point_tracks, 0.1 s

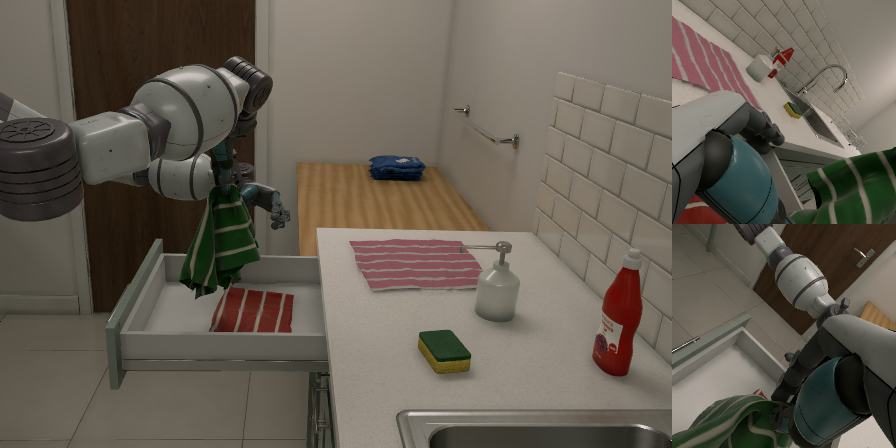R -237 -83 1346, -3 95 31, -34 -30 89, 0, tips 22 49 151, 29 69 154, 6 69 153. L -212 -21 1553, -25 48 -84, -97 -12 22, 115, tips 21 10 153, 30 -126 155, 6 -126 154. Base. Camera 1503, 5 -94 -33
0: (222.3, 127.9, 1.309)
1: (224.6, 185.2, 1.337)
2: (222.9, 182.9, 1.355)
3: (0.022, 0.049, 0.151)
4: (0.029, 0.069, 0.154)
5: (0.006, 0.069, 0.153)
10: (265.7, 193.3, 1.654)
11: (223.6, 211.5, 1.568)
12: (275.0, 217.8, 1.538)
13: (0.021, 0.010, 0.153)
14: (0.030, -0.126, 0.155)
15: (0.006, -0.126, 0.154)
base: (0.000, 0.000, 0.000)

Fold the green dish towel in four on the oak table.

0: (221.0, 127.6, 1.311)
1: (224.6, 184.9, 1.338)
2: (221.5, 182.8, 1.355)
3: (0.023, 0.056, 0.149)
4: (0.029, 0.063, 0.152)
5: (0.006, 0.068, 0.153)
10: (265.9, 193.7, 1.655)
11: (223.7, 211.6, 1.569)
12: (275.1, 217.8, 1.539)
13: (0.021, 0.009, 0.153)
